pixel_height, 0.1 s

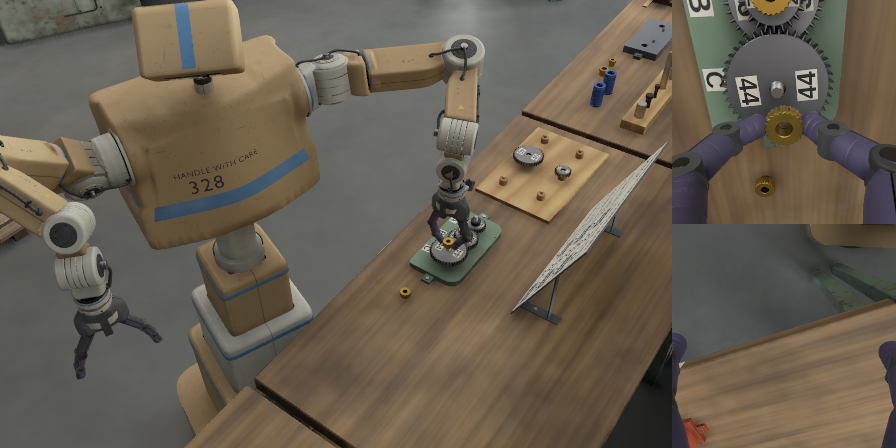R -471 1070 795, 0 100 0, 86 0 50, 126, tips 0 -74 146, 0 74 147. L 188 1217 1195, 0 100 -1, 78 0 -62, 20, tips 0 19 146, 0 -18 146. Base. Camera 1308, -4 69 72, 100 6 0

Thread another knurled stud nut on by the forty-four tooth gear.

R118353237 L449239083501500500485t500488496i500518493 B500500500
